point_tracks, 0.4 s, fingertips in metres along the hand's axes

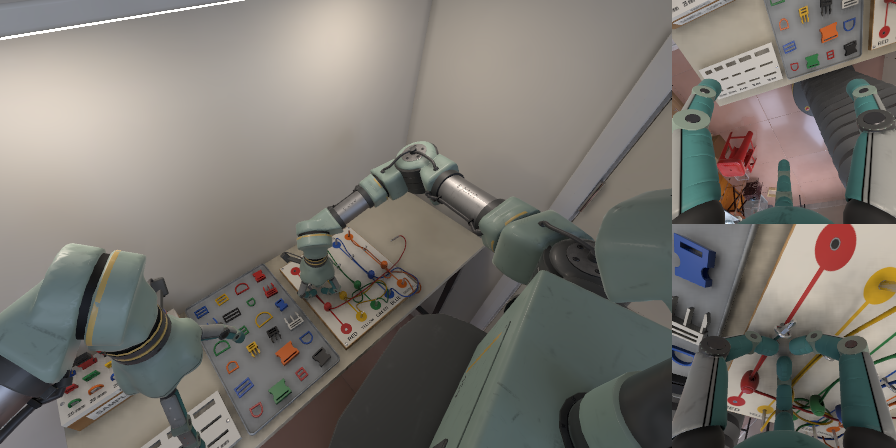R -49 189 867, 0 69 72, 77 -46 44, 15, tips 0 -15 132, 14 7 133, -13 8 132. L -205 223 433, 1 69 73, 62 -57 54, 142, tips 0 82 147, 71 -41 147, -71 -41 147. Base. Camera 1537, -1 -69 -73
0: (315.7, 264.6, 0.780)
1: (312.9, 292.9, 0.859)
2: (322.6, 286.1, 0.874)
3 thumb: (0.000, -0.015, 0.132)
4 index: (0.014, 0.007, 0.133)
5 middle: (-0.013, 0.008, 0.132)
10: (154.2, 346.9, 0.346)
11: (236.4, 336.0, 0.477)
12: (135.8, 433.8, 0.390)
13 thumb: (0.000, 0.082, 0.147)
14 index: (0.071, -0.041, 0.147)
15 middle: (-0.071, -0.041, 0.147)
base: (0.000, 0.000, 0.000)

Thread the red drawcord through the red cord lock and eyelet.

0: (312.5, 258.6, 0.777)
1: (310.0, 287.6, 0.856)
2: (319.8, 280.8, 0.871)
3 thumb: (0.000, -0.015, 0.133)
5 middle: (-0.013, 0.008, 0.133)
10: (154.3, 346.7, 0.346)
11: (236.4, 336.0, 0.477)
12: (135.8, 433.7, 0.390)
